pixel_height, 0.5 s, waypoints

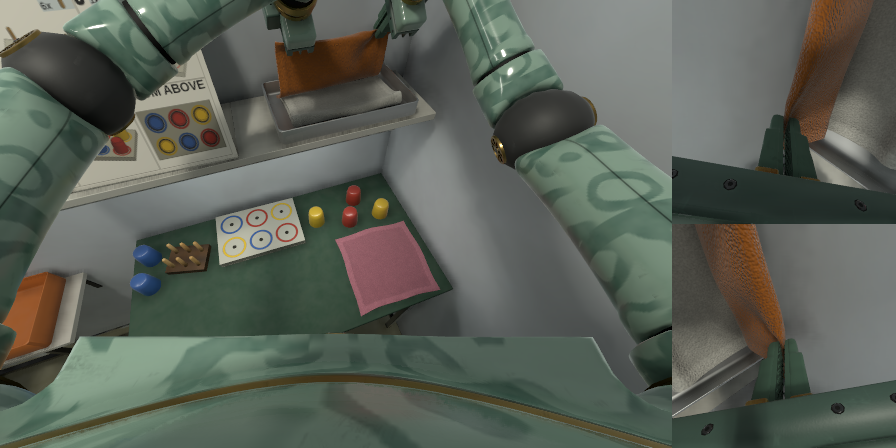R 94 217 623, -23 73 65, -25 -69 68, 4. L -91 215 555, -23 72 65, 23 69 -68, 4. Base. Head 0 58. Camera 746, 0 85 53, 100 0 0

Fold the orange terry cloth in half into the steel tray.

R382044507497500499498 L293058509497500499498 B500500500
